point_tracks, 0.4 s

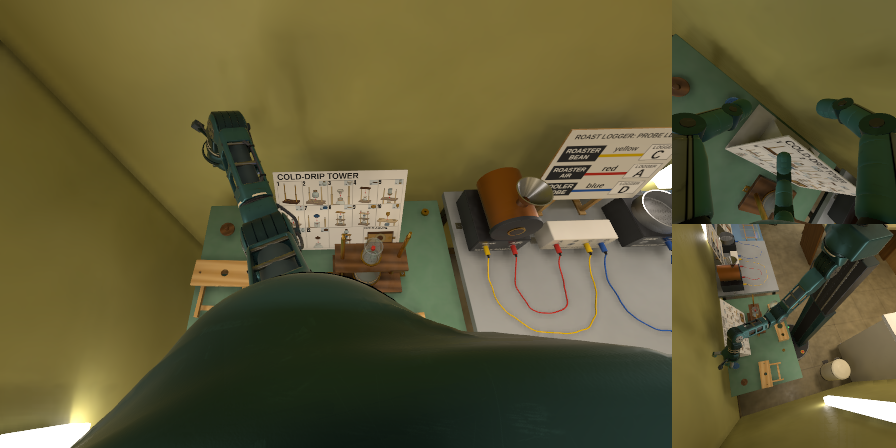R -260 -191 839, 12 -8 99, 94 -32 -14, 77, tips 0 -47 153, 41 24 152, -41 23 152. Base. Camera 1710, 0 -47 -88
0: (223.3, 148.7, 0.720)
1: (229.1, 161.9, 0.846)
2: (259.6, 150.1, 0.832)
3: (0.000, -0.047, 0.153)
4: (0.041, 0.024, 0.152)
5: (-0.041, 0.023, 0.152)
base: (0.000, 0.000, 0.000)

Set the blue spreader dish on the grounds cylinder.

0: (226.8, 156.0, 0.744)
1: (231.8, 167.8, 0.869)
2: (261.7, 156.4, 0.856)
